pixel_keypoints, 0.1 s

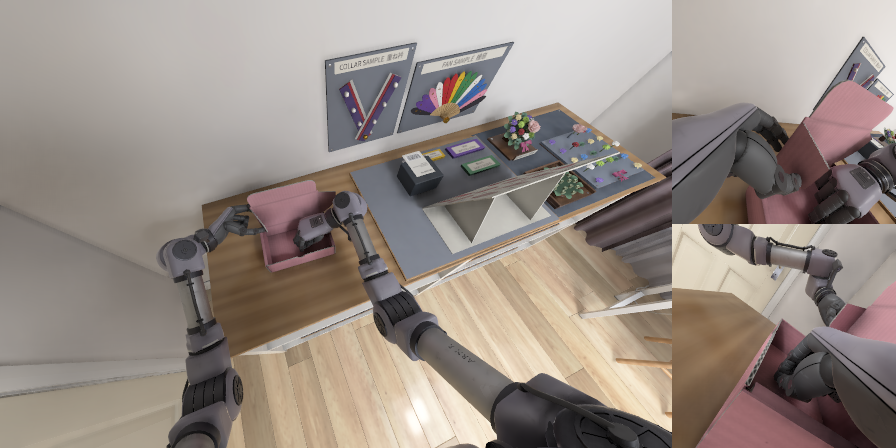R -108 77 756, -37 57 73, -87 5 -49, 0, tips 15 50 121, 21 55 126, 5 49 122, -12 43 56, -28 40 51. L -230 -8 675, 86 6 50, 22 85 -48, 42, tips 15 -18 125, 23 -74 125, 5 -74 125, -11 -40 66, -27 -38 59. Base. Camera 1490, 0 -49 -87

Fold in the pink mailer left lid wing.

R479505516471535513466536514t505527484i498477489m500485493r500500500l500500501 L385486507429502510428480503t500496500i500501500m500501500r500500500l500501500 B500500500
